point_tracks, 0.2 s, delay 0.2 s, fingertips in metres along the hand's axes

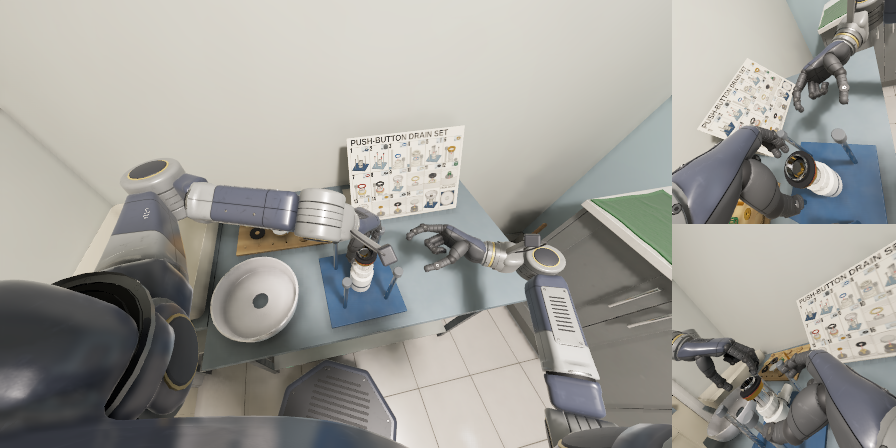R 205 66 544, -92 38 8, -28 -80 53, 74, tips 15 3 124, 24 92 126, 6 93 125, -10 40 66, -22 39 59. L 60 53 529, 0 61 79, -63 61 -48, 62, tips 15 -8 125, 24 -84 126, 6 -85 126, -10 -40 66, -21 -39 60. Base. Head 13 52. Camera 664, 0 -62 -79
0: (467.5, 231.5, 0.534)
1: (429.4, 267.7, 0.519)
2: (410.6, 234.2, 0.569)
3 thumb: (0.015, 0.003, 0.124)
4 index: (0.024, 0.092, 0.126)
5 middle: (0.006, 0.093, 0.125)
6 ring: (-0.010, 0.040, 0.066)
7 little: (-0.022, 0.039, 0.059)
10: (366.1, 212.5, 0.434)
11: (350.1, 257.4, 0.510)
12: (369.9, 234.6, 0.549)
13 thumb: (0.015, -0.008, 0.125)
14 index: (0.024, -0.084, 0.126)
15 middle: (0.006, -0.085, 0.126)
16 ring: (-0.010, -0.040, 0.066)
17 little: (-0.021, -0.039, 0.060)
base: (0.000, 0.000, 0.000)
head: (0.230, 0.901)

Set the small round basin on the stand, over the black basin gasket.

0: (445.6, 226.4, 0.444)
1: (402.7, 271.3, 0.463)
2: (387.0, 247.3, 0.488)
3 thumb: (0.015, 0.021, 0.124)
4 index: (0.024, 0.073, 0.126)
5 middle: (0.006, 0.072, 0.125)
6 ring: (-0.010, 0.041, 0.065)
7 little: (-0.021, 0.039, 0.059)
10: (313.6, 212.5, 0.436)
11: (307.4, 251.1, 0.521)
12: (328.2, 240.8, 0.539)
13 thumb: (0.015, -0.021, 0.125)
14 index: (0.024, -0.073, 0.126)
15 middle: (0.006, -0.073, 0.126)
